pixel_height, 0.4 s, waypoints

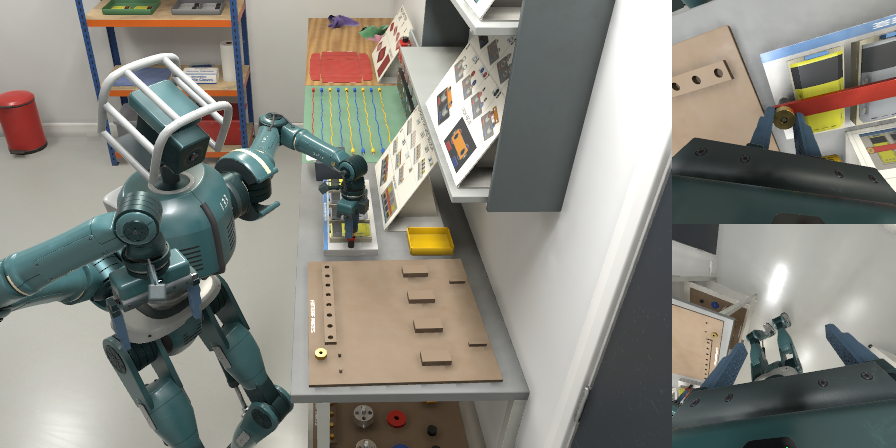R -277 692 724, 0 100 0, -80 0 -60, 110. L 55 1010 1454, 0 100 0, 44 0 90, 27. Base. Camera 1094, 1 56 83, 100 -1 0

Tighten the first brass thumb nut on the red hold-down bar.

R161325402500499500500 L351230084500501500514 B500500500
